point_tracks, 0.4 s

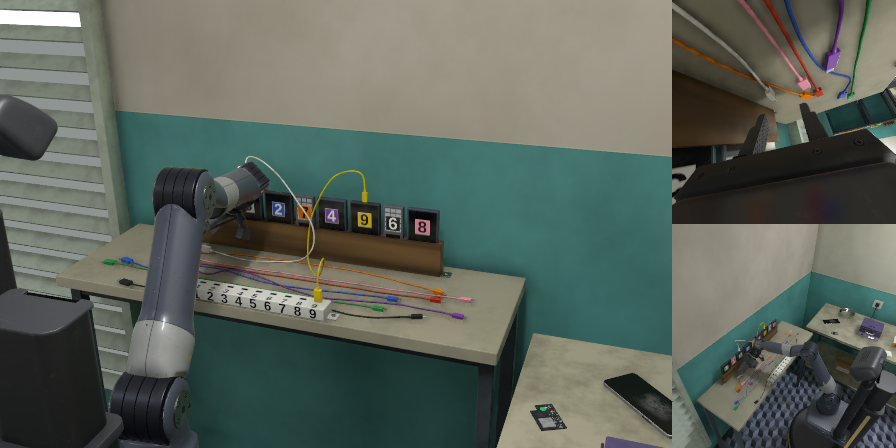R -310 20 1874, -55 50 67, -61 31 -73, 46. Base. Camera 1639, -2 -92 -38
0: (227.3, 205.0, 1.794)
1: (214.3, 226.9, 1.898)
2: (194.0, 235.7, 1.850)
base: (0.000, 0.000, 0.000)

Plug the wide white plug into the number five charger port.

0: (227.2, 205.3, 1.793)
1: (208.4, 229.6, 1.883)
2: (200.3, 233.1, 1.864)
